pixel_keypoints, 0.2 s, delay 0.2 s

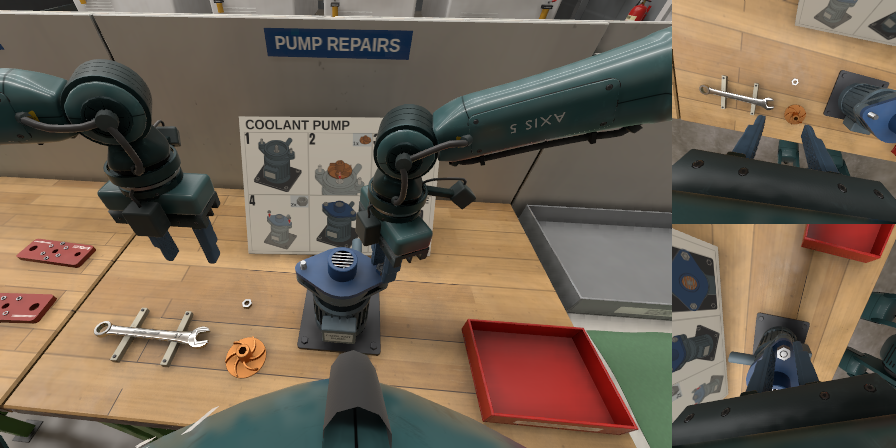R 73 65 448, 0 72 70, 33 66 -68, 26. L -204 39 412, 0 72 70, 100 6 -6, 51. Base. Head 3 45. Camera 531, 0 -71 -70

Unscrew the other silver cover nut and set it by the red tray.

R557473499544554481548569519 L318437500380542500331537500 E500500
